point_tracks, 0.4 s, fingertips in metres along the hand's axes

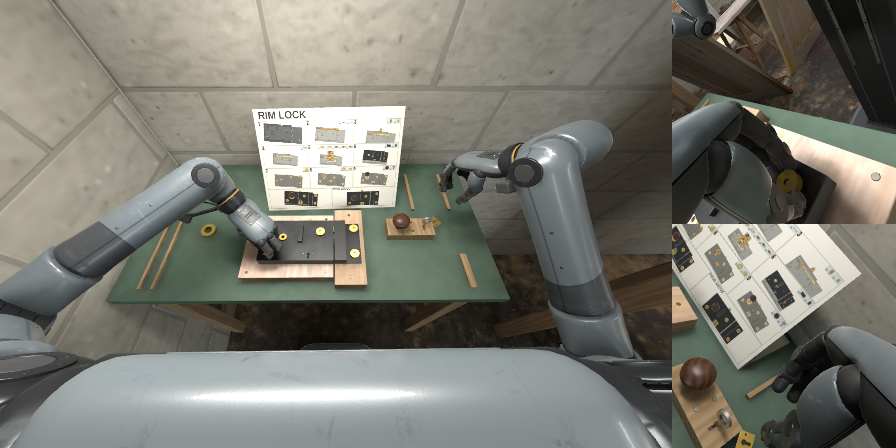R 288 -78 547, 0 54 84, -45 -75 49, 28, tips 17 25 124, 26 69 125, 6 70 124, -13 41 67. L -185 64 586, 3 57 82, -85 -41 32, 19, tips 18 -29 123, 25 -66 125, 6 -64 125, -14 -43 56. Base. Camera 1454, 0 -55 -84
0: (479.3, 151.1, 0.446)
1: (460.1, 197.9, 0.535)
2: (446.2, 184.5, 0.559)
3 thumb: (0.017, 0.025, 0.124)
4 index: (0.026, 0.069, 0.125)
5 middle: (0.006, 0.070, 0.124)
6 ring: (-0.013, 0.041, 0.067)
10: (248.0, 221.1, 0.487)
11: (258.6, 244.3, 0.592)
12: (269.8, 250.9, 0.580)
13 thumb: (0.018, -0.029, 0.123)
14 index: (0.025, -0.066, 0.125)
15 middle: (0.006, -0.064, 0.125)
16 ring: (-0.014, -0.043, 0.056)
base: (0.000, 0.000, 0.000)

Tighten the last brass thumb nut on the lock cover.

0: (479.4, 151.1, 0.446)
1: (460.1, 197.9, 0.535)
2: (446.1, 184.5, 0.559)
5 middle: (0.006, 0.070, 0.125)
6 ring: (-0.013, 0.040, 0.067)
10: (247.7, 221.2, 0.486)
11: (257.4, 244.3, 0.591)
12: (270.8, 251.1, 0.578)
13 thumb: (0.018, -0.027, 0.122)
14 index: (0.025, -0.068, 0.125)
15 middle: (0.006, -0.066, 0.125)
16 ring: (-0.014, -0.042, 0.058)
